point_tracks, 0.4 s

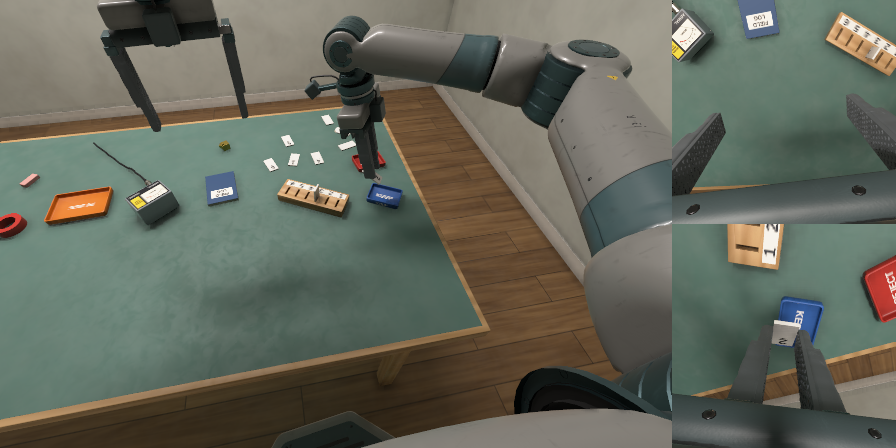R 80 -125 710, 23 68 70, 34 -73 60, 24. L -223 -179 517, 0 63 78, 96 -21 18, 128. Camera 580, 0 -63 -78
0: (361.5, 118.9, 0.626)
1: (368.0, 173.6, 0.697)
2: (373.3, 161.3, 0.723)
10: (169.2, 33.5, 0.423)
11: (244.7, 107.0, 0.530)
12: (150.9, 120.9, 0.504)

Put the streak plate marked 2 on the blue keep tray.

0: (355.2, 138.8, 0.688)
1: (377.9, 184.9, 0.739)
2: (382.1, 174.4, 0.762)
10: (169.4, 34.1, 0.424)
11: (244.8, 107.3, 0.530)
12: (151.3, 121.3, 0.505)
